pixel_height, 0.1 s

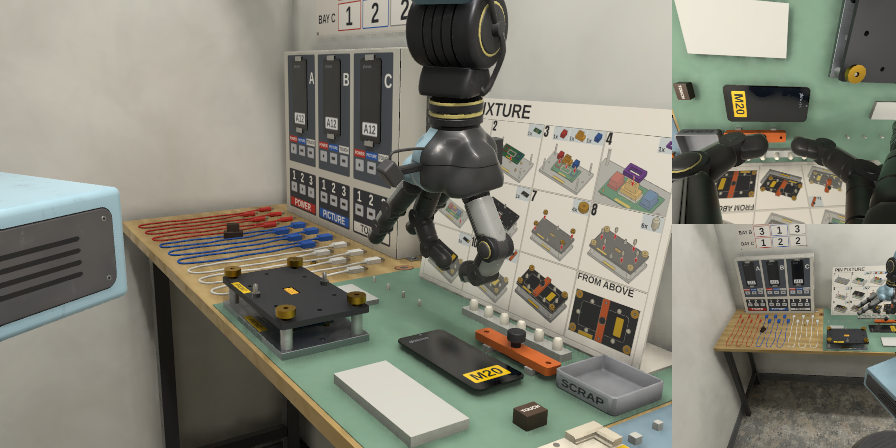R 139 239 756, 4 99 11, -48 -8 87, 24, tips 0 -30 158, 30 125 157, 0 18 160, -30 125 157. Base. Camera 350, 0 23 97, 100 0 0

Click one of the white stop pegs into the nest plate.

R469269110501493499494t500506500i500500500m500499500r500500500
